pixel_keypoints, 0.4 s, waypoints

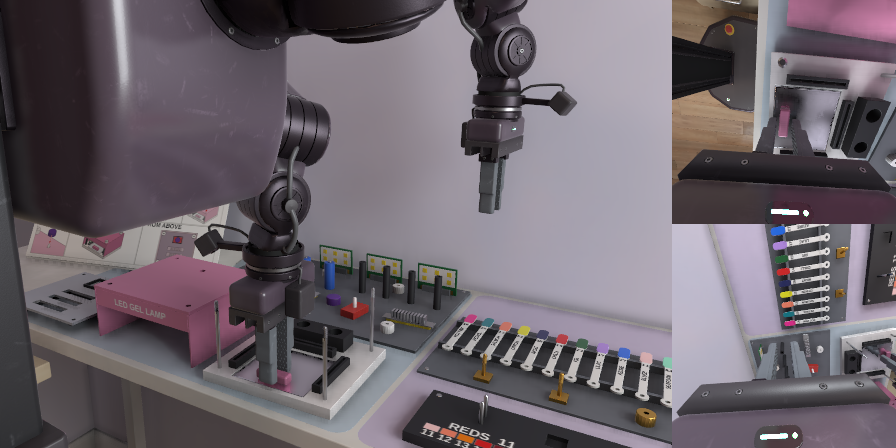R 221 -30 822, -1 96 26, -55 22 -81, 18. L -73 170 686, -2 96 28, 46 -24 85, 21. Base. Camera 375, 1 -96 -27

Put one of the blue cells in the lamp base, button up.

R659341500656463500648471500 L437509495 B500500500
